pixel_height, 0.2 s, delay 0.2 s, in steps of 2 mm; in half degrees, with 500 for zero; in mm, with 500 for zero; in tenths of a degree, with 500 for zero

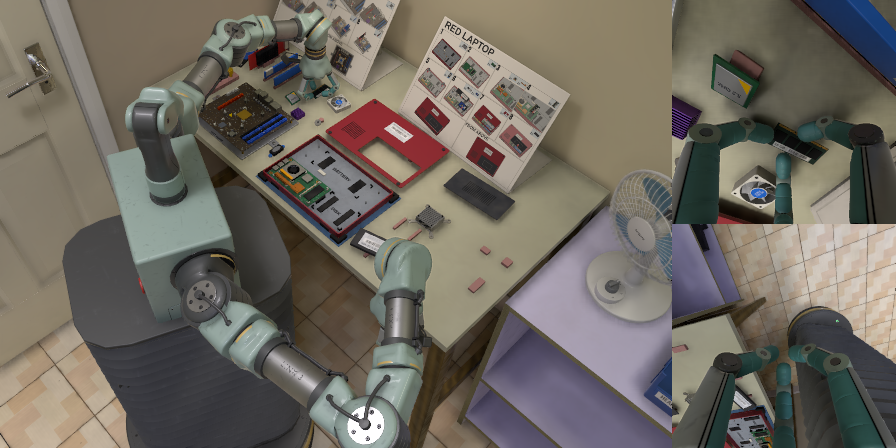R 124 1146 625, 0 100 0, -100 0 2, 13, tips 0 -15 146, 13 7 146, -13 7 147. L -41 1337 1528, 0 100 0, -31 0 95, 31, tips 0 25 132, 19 -10 131, -21 -13 132. Base. Camera 2136, 1 79 61, 100 -1 0

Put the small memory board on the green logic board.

R391333495500500500501t500500500i500500500m500500500 L315093402500500500485t500496498i499500499m506504497 B500500500
